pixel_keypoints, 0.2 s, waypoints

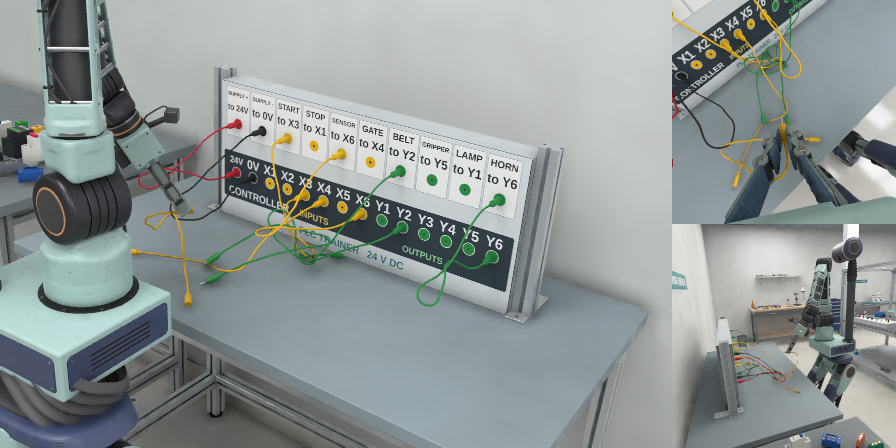R -300 -39 1542, 40 73 56, 44 38 -81, 11. Base. Camera 796, 6 -91 -41

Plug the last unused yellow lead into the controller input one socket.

R317388504346455506350460514 B500500500
